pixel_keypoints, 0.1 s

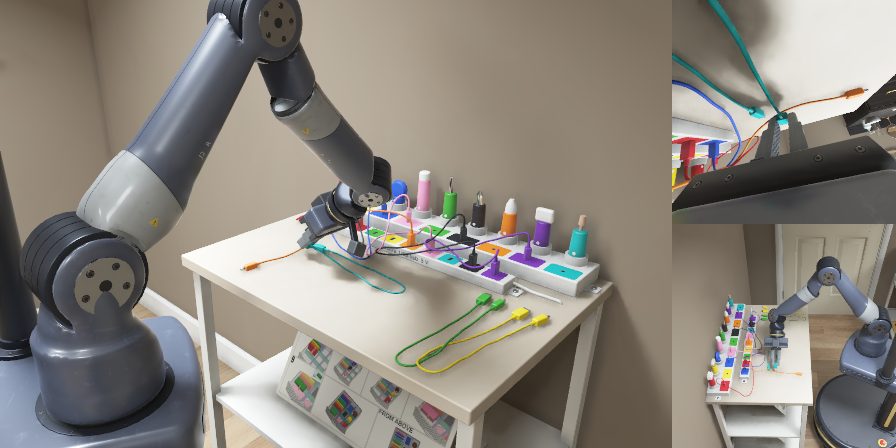R -54 32 1119, -50 46 73, -71 26 -65, 15. Base. Camera 481, 0 -93 -37

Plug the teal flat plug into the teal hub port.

R503464494477509489470512498 B500500500
